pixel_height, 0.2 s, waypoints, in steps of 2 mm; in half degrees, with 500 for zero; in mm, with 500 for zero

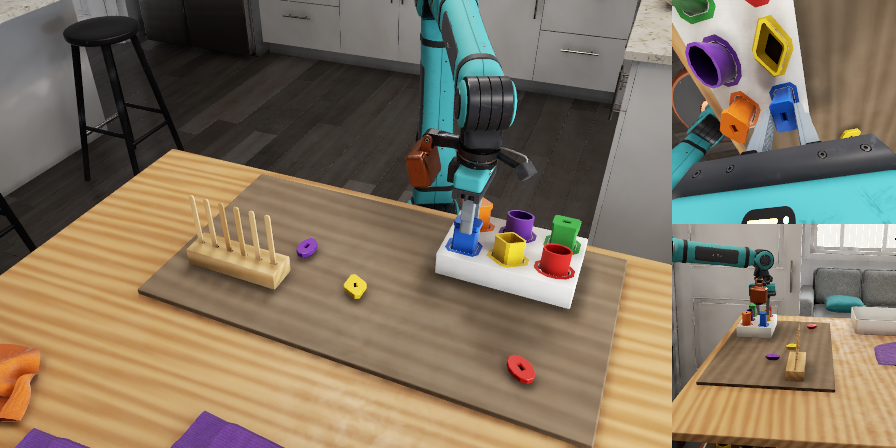R 212 664 909, -3 100 -2, -44 -3 -90, 29. Camera 1652, -2 59 81, 100 4 0

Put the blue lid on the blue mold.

R467222493502500497471
